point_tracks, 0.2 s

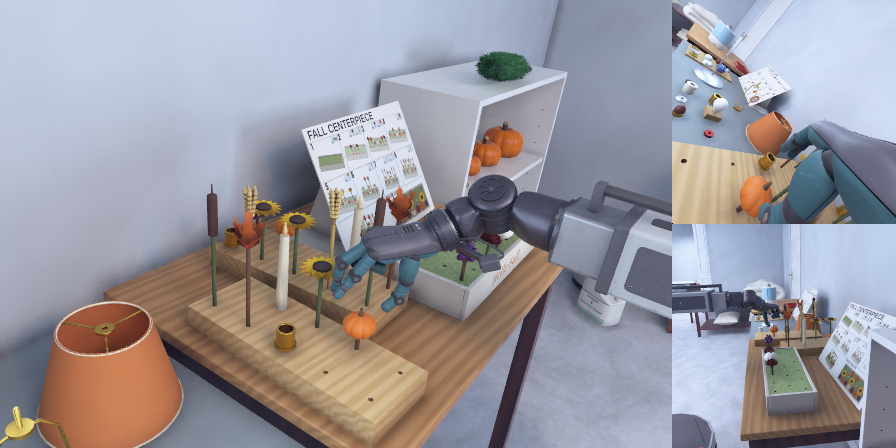R 41 105 820, -46 81 37, -87 -32 -37, 70, tips 15 5 122, 24 90 123, 7 90 123, -8 32 78, -18 32 70. Base. Camera 579, 9 -90 -42
0: (404.2, 229.2, 0.775)
1: (388.3, 302.9, 0.837)
2: (336.3, 286.1, 0.803)
3: (0.015, 0.005, 0.122)
4: (0.024, 0.090, 0.123)
5: (0.007, 0.090, 0.123)
6: (-0.008, 0.032, 0.078)
7: (-0.018, 0.032, 0.070)
base: (0.000, 0.000, 0.000)

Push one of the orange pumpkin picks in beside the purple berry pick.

0: (402.6, 237.4, 0.781)
1: (387.1, 310.1, 0.842)
2: (335.2, 293.6, 0.808)
3: (0.015, 0.006, 0.122)
5: (0.006, 0.090, 0.123)
7: (-0.018, 0.032, 0.071)
